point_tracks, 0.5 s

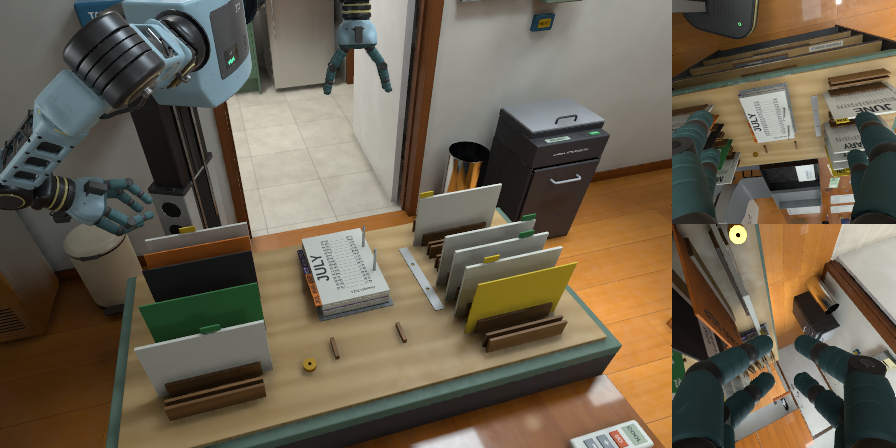R -385 -25 866, 61 18 77, -23 -89 39, 17, tips 19 -17 131, 19 16 131, -19 17 131, -19 -16 131. L 46 -305 967, 3 89 45, 100 -5 4, 112, tips 19 66 131, 19 -66 131, -19 -66 131, -19 66 131. Base. Camera 768, -2 -76 -65
0: (75.5, 196.6, 0.774)
1: (140.8, 218.5, 0.859)
2: (139.7, 202.2, 0.873)
3: (0.019, -0.017, 0.131)
4: (0.019, 0.016, 0.131)
5: (-0.019, 0.017, 0.131)
6: (-0.019, -0.016, 0.131)
10: (355.7, 25.4, 0.913)
11: (385.7, 83.7, 0.970)
12: (326.3, 86.1, 0.965)
13: (0.019, 0.066, 0.131)
14: (0.019, -0.066, 0.131)
15: (-0.019, -0.066, 0.131)
16: (-0.019, 0.066, 0.131)
base: (0.000, 0.000, 0.000)

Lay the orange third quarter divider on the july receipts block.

0: (66.5, 221.7, 0.785)
1: (130.5, 252.7, 0.846)
2: (131.9, 239.7, 0.872)
4: (0.019, 0.017, 0.132)
6: (-0.019, -0.017, 0.131)
10: (355.6, 25.3, 0.913)
11: (385.6, 83.7, 0.970)
12: (326.2, 86.0, 0.965)
